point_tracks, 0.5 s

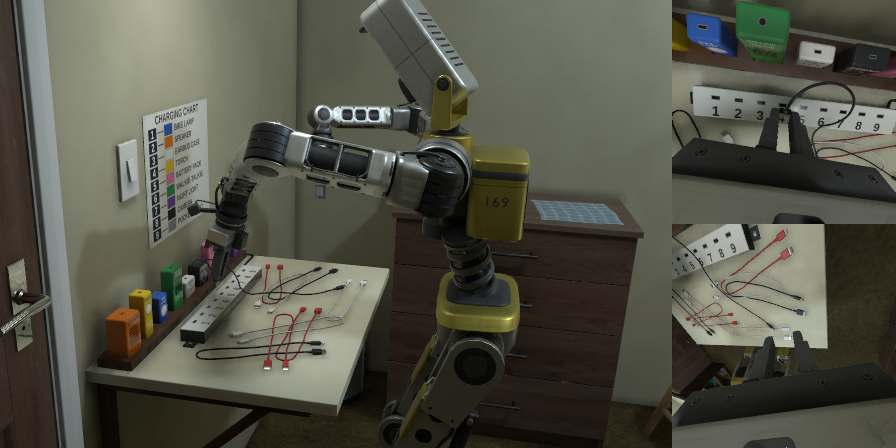R -41 -82 1846, 0 100 -7, 18 6 98, 26. L -269 109 1573, -27 89 36, 30 -28 91, 15. Base. Camera 672, 3 -96 -29
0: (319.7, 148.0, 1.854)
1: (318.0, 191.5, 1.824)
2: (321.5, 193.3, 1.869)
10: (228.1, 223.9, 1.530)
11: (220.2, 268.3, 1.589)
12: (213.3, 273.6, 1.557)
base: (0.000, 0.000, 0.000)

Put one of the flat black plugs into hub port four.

0: (319.7, 148.1, 1.854)
1: (318.0, 191.6, 1.824)
2: (321.6, 193.5, 1.869)
10: (224.6, 225.1, 1.537)
11: (214.5, 270.9, 1.586)
12: (211.2, 274.0, 1.567)
